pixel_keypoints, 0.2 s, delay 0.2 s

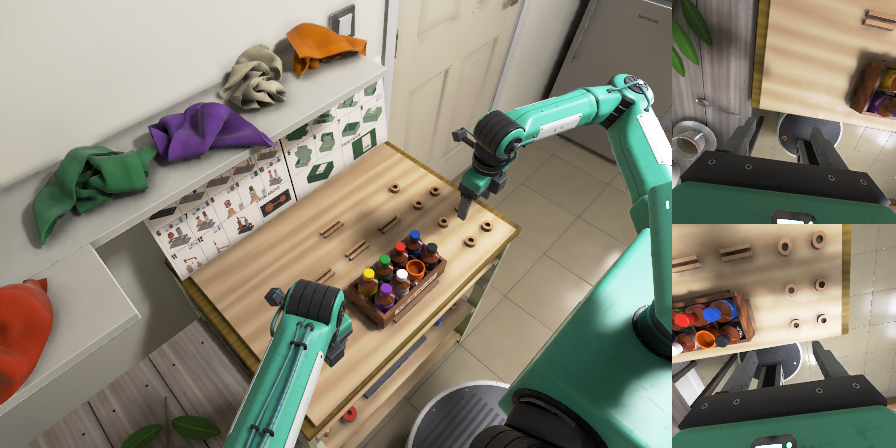R 321 -47 993, 3 61 79, 73 -55 40, 80. L -25 249 784, 3 62 79, 73 -55 40, 80. Base. Camera 953, -3 -62 -79

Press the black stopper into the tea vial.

done
